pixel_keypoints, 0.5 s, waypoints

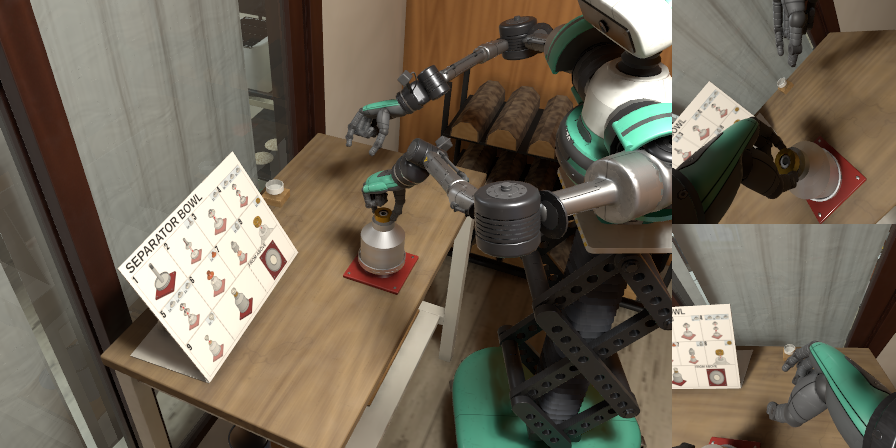R 61 -187 1519, -38 92 10, -78 -38 49, 34, tips 16 13 124, 16 80 126, 6 43 74, -10 40 66, -21 39 59. L 108 -26 1422, 1 79 62, 78 38 -50, 20, tips 16 -23 124, 14 -71 125, 7 -44 64, -10 -41 57, -21 -41 52. Base. Camera 1846, -2 -78 -63

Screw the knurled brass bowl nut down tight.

R544312500534388499514376501t500500500i500500500m500500500r500500500l500500500 L549416499548488499546477499t499481495i504520494m500500499r499498498l500500500 B500500500
